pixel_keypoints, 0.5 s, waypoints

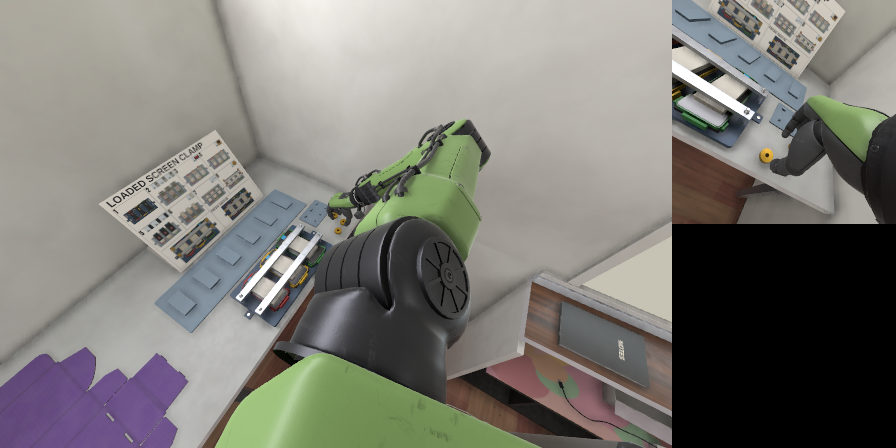R 12 -14 896, 0 61 79, -85 -41 32, 25, tips 15 19 125, 16 74 126, 6 44 74, -10 40 66. Base. Head -68 53. Camera 782, 0 -61 -79

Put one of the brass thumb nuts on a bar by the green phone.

R503477562506511558498506554t500500500i500500500m500500500r500500500 B500500500 E501500
